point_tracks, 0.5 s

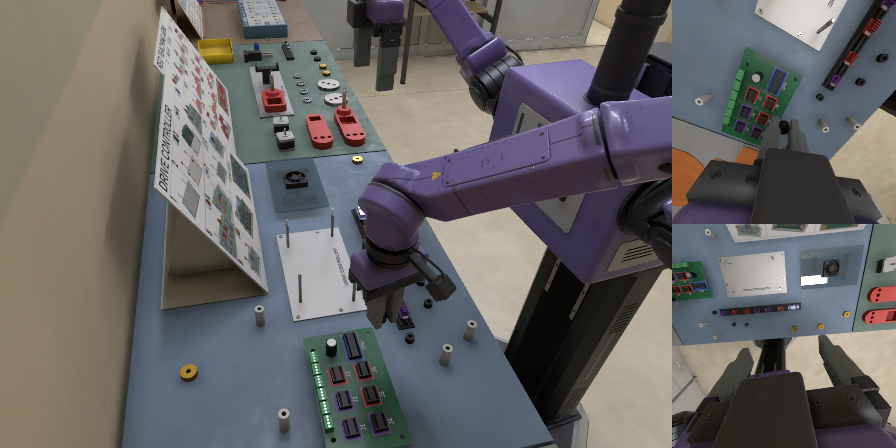R 62 -260 843, -3 77 64, -32 -61 72, 94. L 67 131 725, -3 76 64, 88 -29 38, 15. Base. Camera 696, 3 -77 -64
0: (377.6, -5.5, 0.766)
1: (384.9, 83.3, 0.802)
2: (359.8, 57.2, 0.884)
10: (389.1, 253.4, 0.648)
11: (391.2, 308.7, 0.732)
12: (370.9, 317.2, 0.719)
base: (0.000, 0.000, 0.000)

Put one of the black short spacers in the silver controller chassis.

0: (376.9, -5.0, 0.766)
1: (384.3, 83.8, 0.801)
2: (359.2, 57.7, 0.883)
10: (380.2, 239.2, 0.679)
11: (377.6, 294.4, 0.761)
12: (369.1, 301.6, 0.750)
